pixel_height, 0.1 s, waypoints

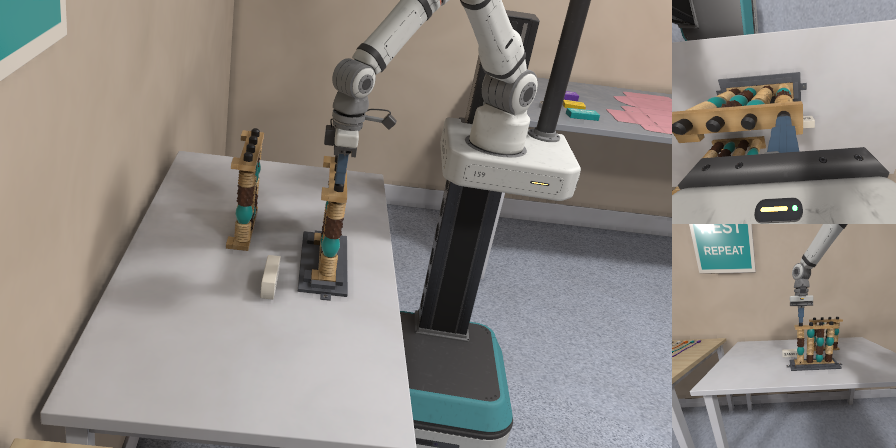R 90 648 1479, 0 100 0, 0 0 -100, 0. Base. Camera 916, 6 46 89, 99 -12 0

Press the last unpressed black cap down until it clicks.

R340172280500500500501 B500500500
